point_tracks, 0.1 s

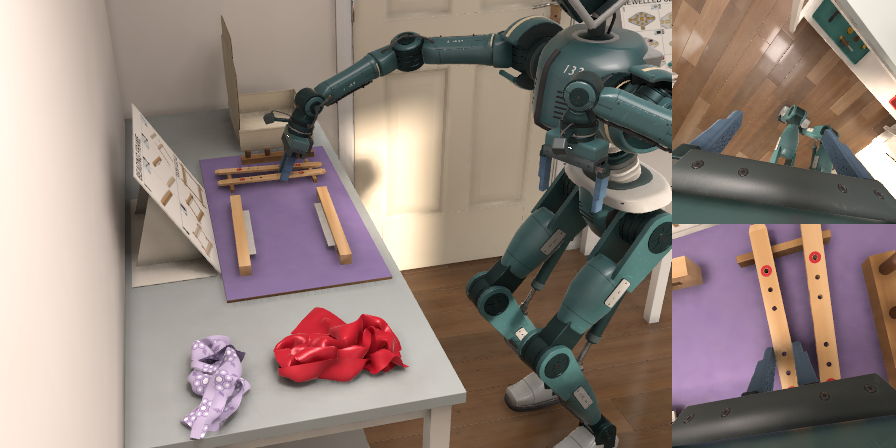R -140 -135 2156, -34 85 40, -22 -48 85, 24. L 449 -57 1550, 3 87 49, -64 -36 67, 110. Base. Camera 971, -2 -87 -49
0: (297.2, 132.2, 2.109)
1: (284.0, 176.1, 2.137)
2: (281.3, 168.9, 2.175)
10: (576.3, 135.8, 1.491)
11: (541.3, 182.3, 1.594)
12: (598.2, 205.1, 1.507)
base: (0.000, 0.000, 0.000)

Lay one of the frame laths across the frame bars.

0: (297.3, 132.4, 2.109)
1: (283.7, 175.5, 2.141)
2: (281.6, 169.8, 2.171)
10: (576.4, 135.8, 1.491)
11: (541.4, 182.4, 1.594)
12: (598.2, 205.2, 1.507)
